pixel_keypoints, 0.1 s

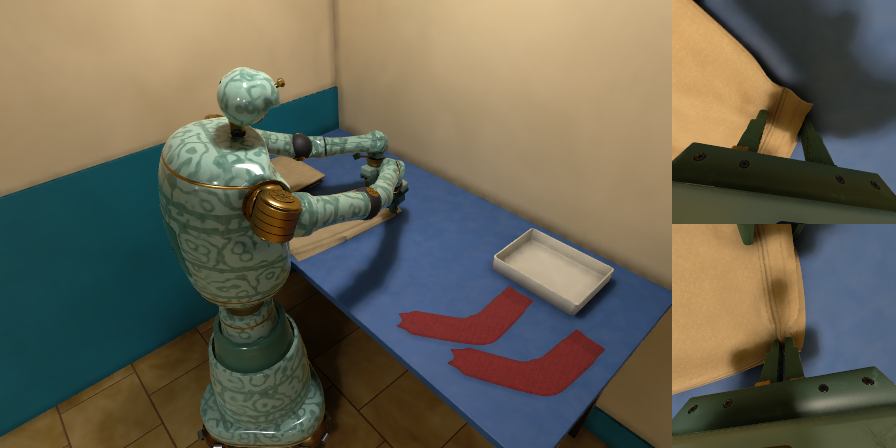R 212 -57 1645, 13 57 81, 75 -59 29, 5. L 146 -123 1744, -3 84 53, 74 -34 58, 46. Base. Camera 1778, -4 -80 -61

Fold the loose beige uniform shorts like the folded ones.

R555445500555478501557474499 L537411500540450498530456502 B500500500
